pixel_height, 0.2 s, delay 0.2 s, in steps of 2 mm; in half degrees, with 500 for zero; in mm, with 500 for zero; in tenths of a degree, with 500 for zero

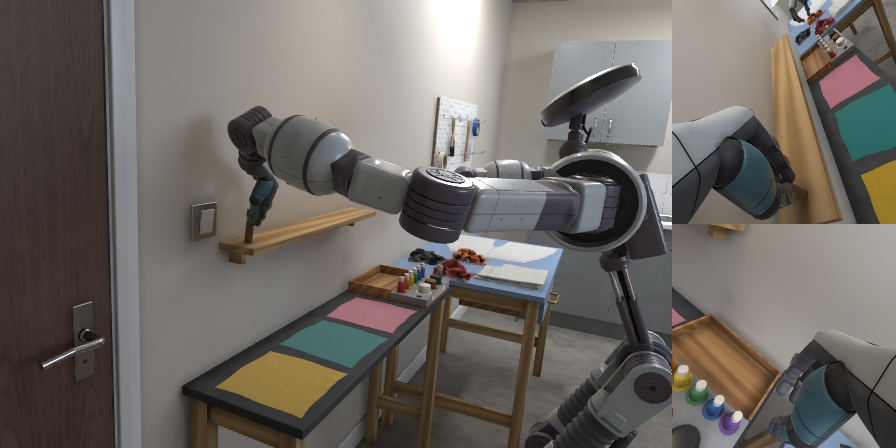R 413 404 2076, 0 100 0, -95 0 30, 28, tips 21 33 153, 30 82 154, 6 82 154. L -189 242 1248, -25 97 5, -22 0 -98, 6, tips 22 -44 153, 29 -64 154, 6 -76 155. Base. Camera 1437, 1 19 98, 100 -6 0

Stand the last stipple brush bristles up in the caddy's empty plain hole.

R429228516500500500501t500500500i500499500m500500500 L258209609500500500494t499491497i500502500m501509497 B500500500
